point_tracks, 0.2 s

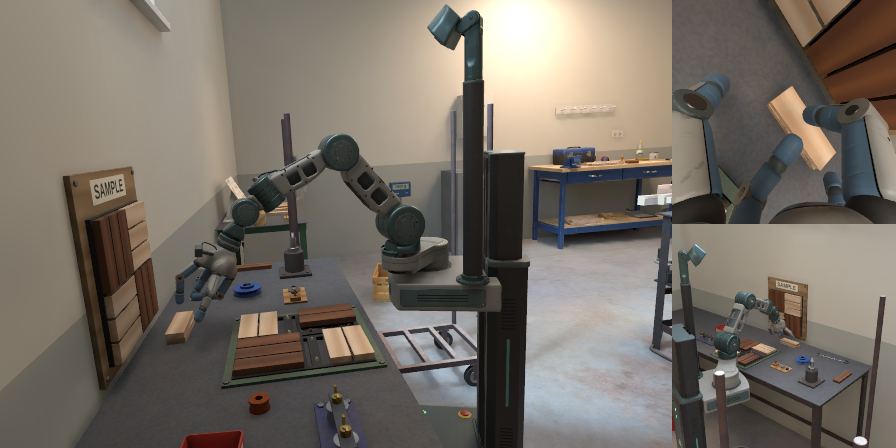R -351 202 1093, -45 89 -4, -36 -14 92, 155, tips 0 -87 158, 41 0 158, 0 87 158, 13 0 136. Base. Camera 467, -6 -98 -19
0: (218.1, 260.4, 1.098)
1: (198.7, 314.6, 1.013)
2: (194.0, 292.7, 1.174)
3: (0.000, -0.087, 0.158)
4: (0.041, 0.000, 0.158)
5: (0.000, 0.087, 0.158)
6: (0.013, 0.000, 0.136)
base: (0.000, 0.000, 0.000)

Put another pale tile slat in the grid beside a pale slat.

0: (210.7, 263.4, 1.101)
1: (184.9, 317.1, 1.022)
2: (191.9, 293.2, 1.190)
3: (0.000, -0.086, 0.157)
